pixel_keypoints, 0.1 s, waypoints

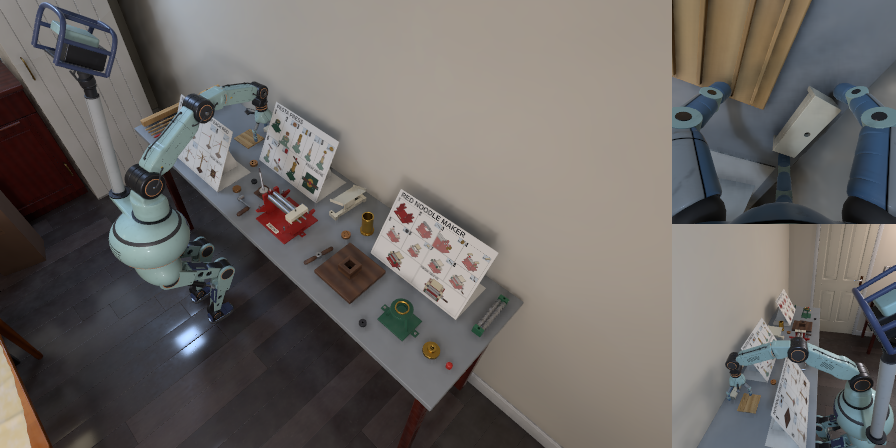R -359 -475 2225, 5 64 77, 74 -54 40, 123, tips 0 -72 146, 59 34 147, -59 34 147. Base. Camera 1396, -2 -65 -76

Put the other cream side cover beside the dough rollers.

R427335500422371503440355498t500503501i489493500m512493500 B500499500
